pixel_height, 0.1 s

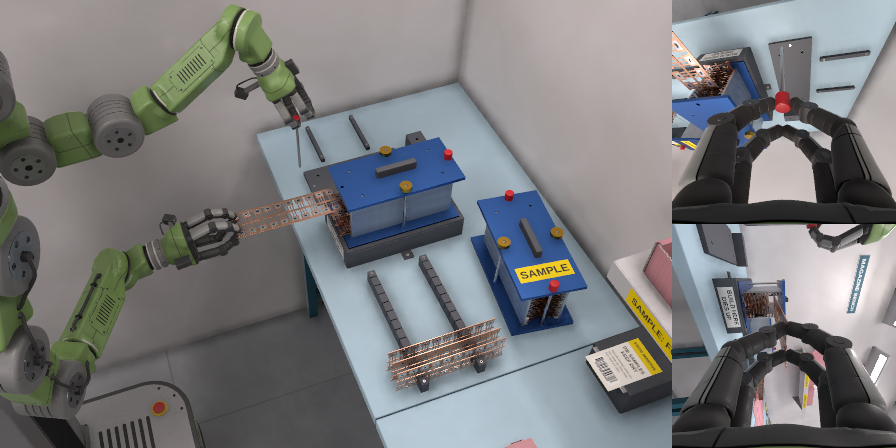R -242 1127 968, 93 -11 34, -11 -99 -4, 0, tips 19 -2 145, 18 8 145, -18 7 145, -18 -3 144. L -102 1028 1195, 41 91 7, -17 0 99, 12, tips 19 12 146, 18 -16 146, -18 -6 146, -18 4 146. Base. Camera 1278, -2 76 65, 100 3 0

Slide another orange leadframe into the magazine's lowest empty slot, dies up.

R235227146500500500500t500528480i500460470m500462472r500536472 L302113251500500500488t500487494i499519492m500518491r500481489 B500500500
